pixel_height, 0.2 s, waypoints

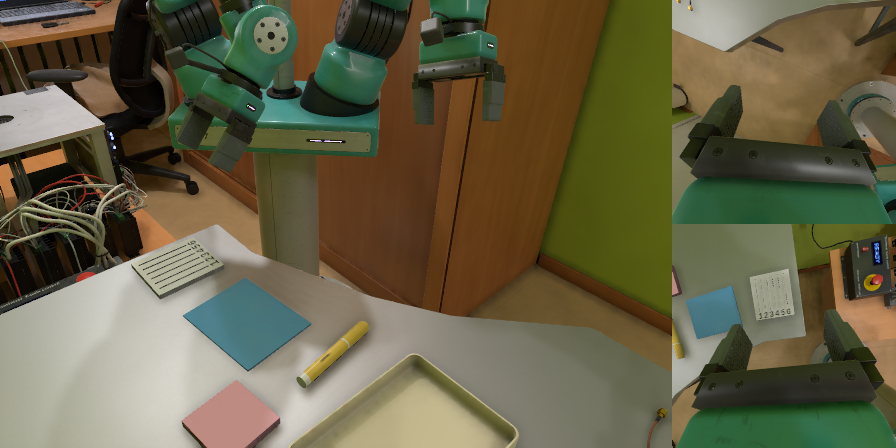R -195 345 709, -49 76 -43, -66 0 75, 90. L 172 280 691, 2 90 -44, -75 31 59, 94. Camera 504, 0 56 83, 100 -1 0

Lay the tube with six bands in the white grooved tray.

R205145164500500500504 L456113224
